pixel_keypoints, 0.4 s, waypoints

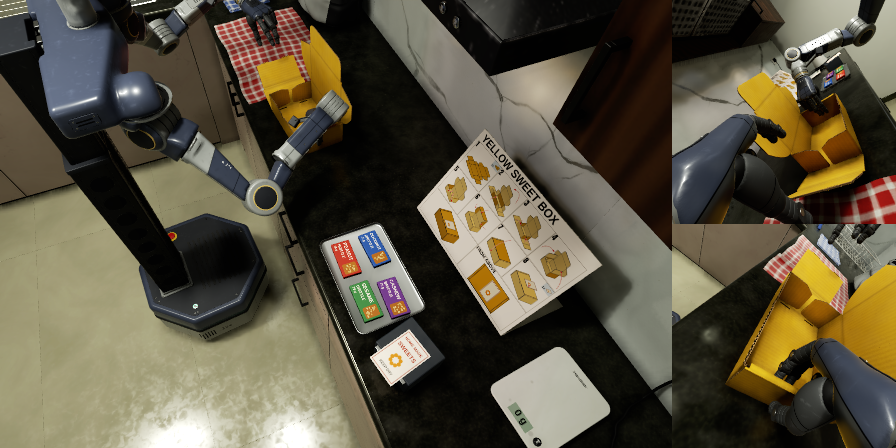R -62 -271 1381, 2 56 83, -37 -76 53, 23, tips 15 28 124, 24 66 126, 6 66 126, -10 40 65, -21 39 59. L -229 -605 1464, 33 79 52, -57 -28 77, 96, tips 15 9 124, 24 -101 125, 7 -103 125, -10 -40 66, -21 -39 59. Base. Camera 1067, 0 -54 -84

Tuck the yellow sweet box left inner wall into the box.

R477326502482376504478365500t500501500i500500500m500500500r500501502l500500500 L411171535421226523430225545t500478501i500521500m500521500r500500500l500500500 B500500500
